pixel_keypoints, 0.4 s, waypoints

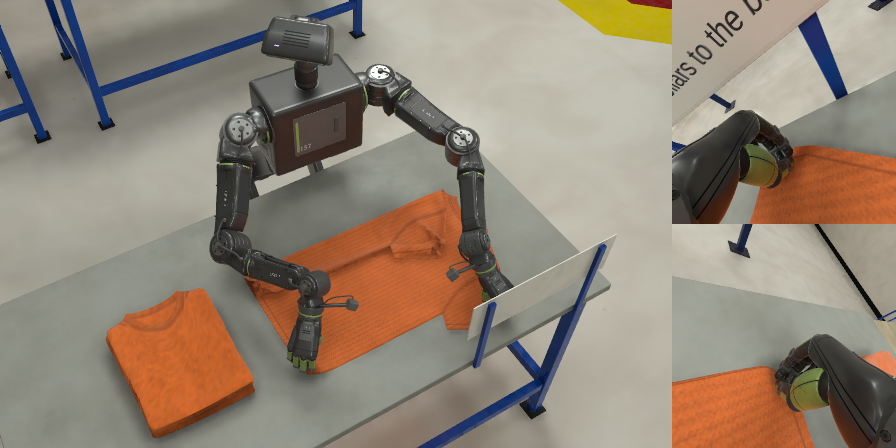R -60 355 1920, 2 64 77, -24 75 -62, 0, tips 16 46 121, 21 56 123, 4 56 123, -12 55 121, -27 57 109. L 419 243 2003, 3 66 75, -66 -55 51, 0, tips 16 -43 122, 21 -56 125, 4 -54 124, -12 -52 122, -28 -53 109. Base. Camera 1721, -1 -64 -77

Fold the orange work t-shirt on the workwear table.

R473661495476692495474702495t499494504i500501502m500499502r500496500l500495500 L659582496651619496656626496t501494498i500506498m500500499r500500500l500500500 B500500500
